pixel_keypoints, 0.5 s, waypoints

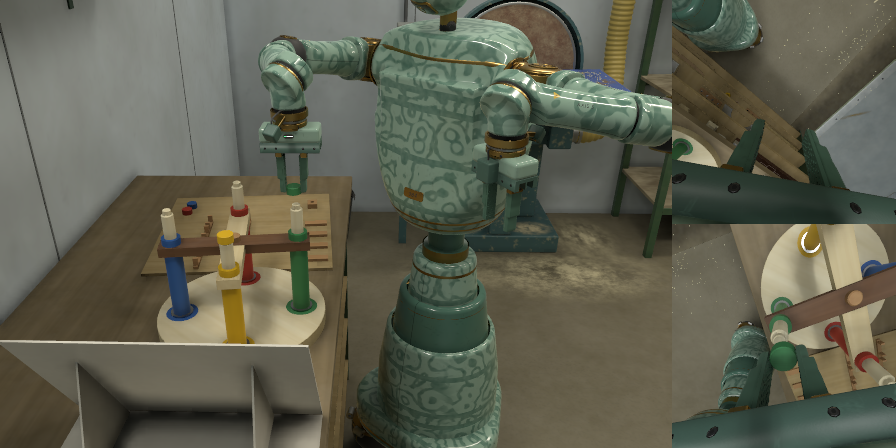R -82 -75 1196, 2 89 45, -100 -1 8, 28. L 281 -10 1067, 3 89 45, 44 39 -81, 44. Base. Camera 769, -2 -89 -45

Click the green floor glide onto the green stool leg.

R455360498464449498454448496 L667391501673500498648478503 B500500500
